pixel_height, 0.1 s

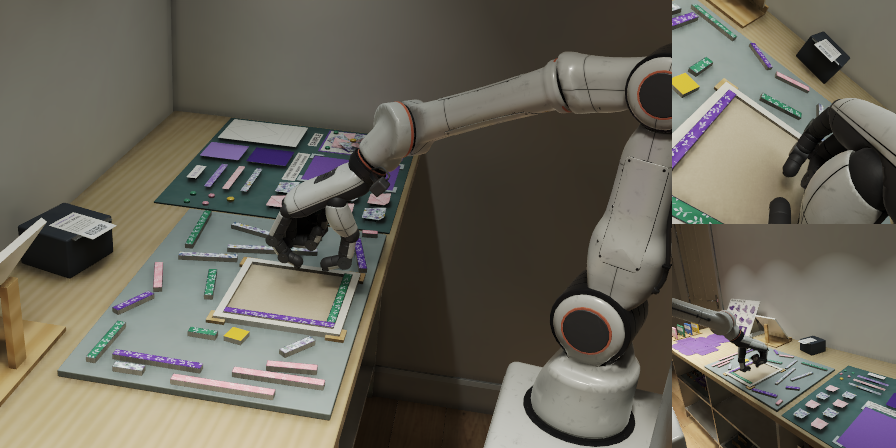R 1 729 1345, 2 100 0, -98 2 20, 14, tips 24 41 154, 25 92 157, 9 62 104, -14 58 89, -31 56 80. Base. Camera 782, 2 43 90, 100 -6 0

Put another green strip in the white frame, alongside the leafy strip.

R284253055500498501499t500500500i500500500m500500501r500500503l501500502 B500500500
